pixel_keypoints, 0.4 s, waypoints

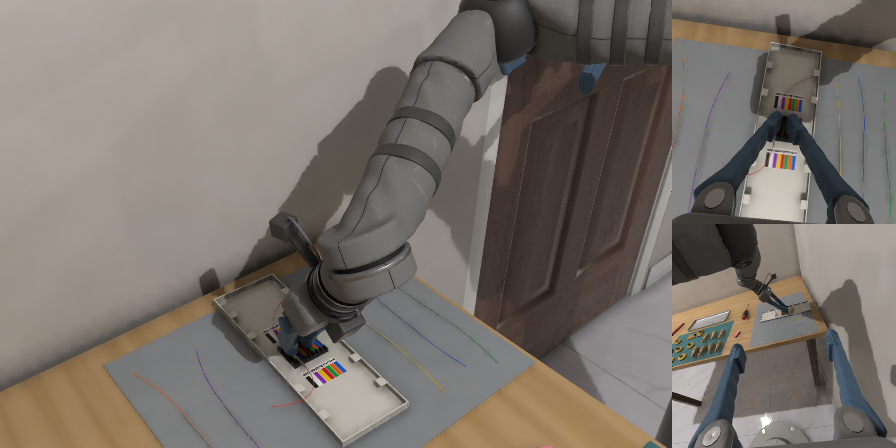R 301 -220 1010, -70 66 -29, -62 -34 70, 124. L -49 142 878, -32 45 83, 81 -33 49, 8. Camera 636, 0 -83 -56

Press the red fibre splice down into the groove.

R754202500 L498559438489603457443635433
